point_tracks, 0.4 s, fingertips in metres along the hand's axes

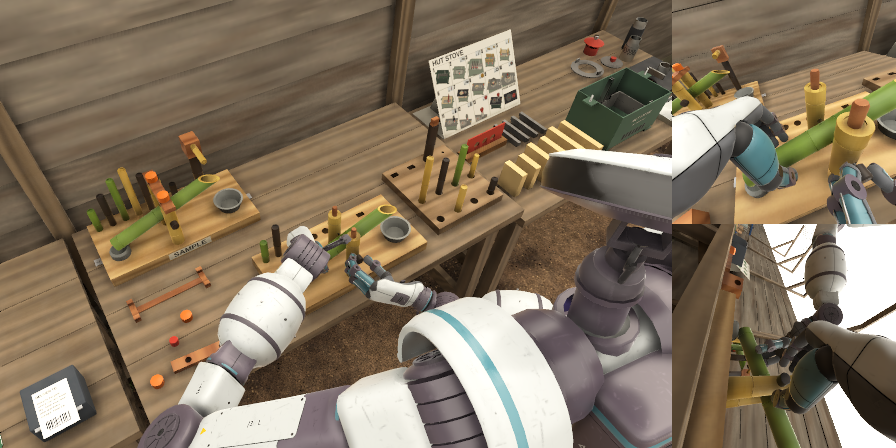R 64 101 1336, -55 -65 53, -71 4 -70, 44, tips 21 26 153, 30 90 154, 6 90 155. L -53 92 1364, 26 47 84, 54 65 -54, 51, tips 22 -22 153, 30 -93 155, 6 -93 155. Base. Camera 1985, 1 -65 -76
0: (387.5, 294.8, 1.273)
1: (367.8, 260.7, 1.359)
2: (351.1, 262.9, 1.314)
3 thumb: (0.021, 0.026, 0.153)
4 index: (0.030, 0.090, 0.154)
5 middle: (0.006, 0.090, 0.155)
10: (300.7, 237.2, 1.263)
11: (322.0, 266.8, 1.345)
12: (308.3, 248.5, 1.383)
13 thumb: (0.022, -0.022, 0.153)
14 index: (0.030, -0.093, 0.155)
15 middle: (0.006, -0.093, 0.155)
base: (0.000, 0.000, 0.000)

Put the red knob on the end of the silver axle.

0: (394.1, 301.6, 1.261)
1: (373.9, 266.7, 1.347)
2: (357.2, 269.1, 1.302)
5 middle: (0.006, 0.091, 0.155)
10: (297.0, 229.4, 1.232)
11: (319.0, 260.1, 1.314)
12: (305.1, 241.5, 1.352)
13 thumb: (0.022, -0.021, 0.153)
14 index: (0.030, -0.094, 0.155)
15 middle: (0.006, -0.094, 0.154)
